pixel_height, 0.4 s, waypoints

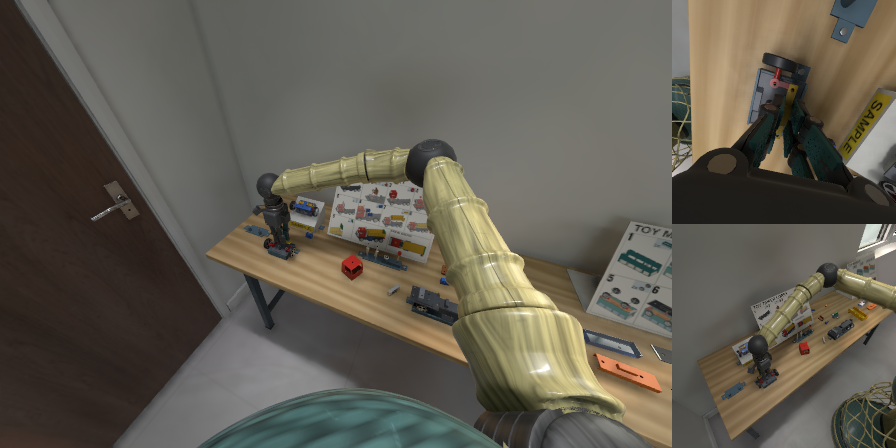R -214 607 642, 0 100 1, 40 0 92, 11. Base. Head -16 40. Camera 675, 0 64 77, 100 0 0

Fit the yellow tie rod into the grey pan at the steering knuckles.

R281237065500500500489 B500500500 E500500
